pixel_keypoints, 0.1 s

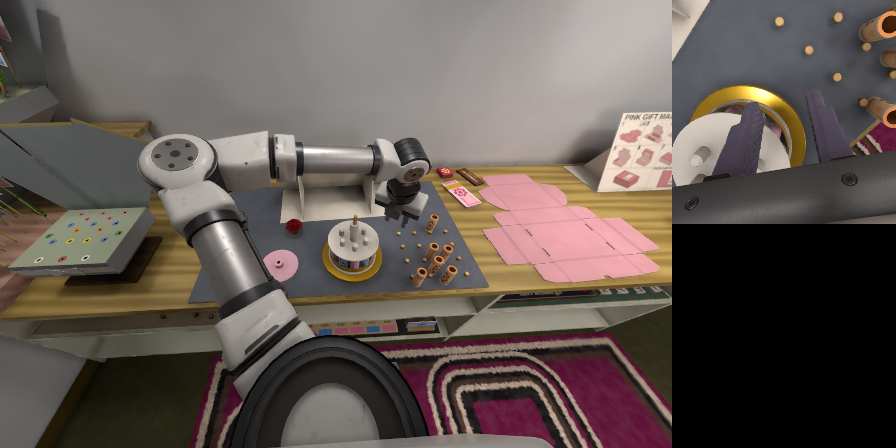R 166 -12 614, 14 47 87, 85 40 -35, 36. Base. Head -3 48. Camera 614, 0 -67 -74

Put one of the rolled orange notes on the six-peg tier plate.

R582478492561512483582522490 B500500500
